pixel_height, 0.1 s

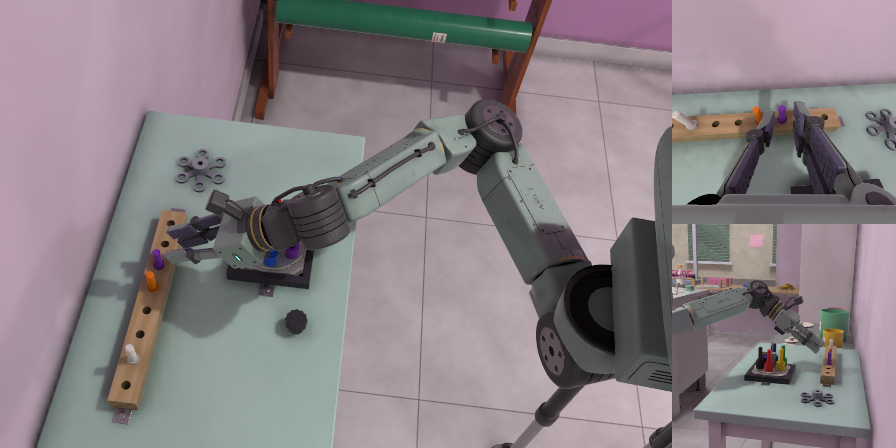R -166 963 616, -81 57 15, 18 0 98, 24. Base. Camera 1054, 5 82 57, 100 -7 0

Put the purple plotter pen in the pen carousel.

R174249079500499501500 B500500500
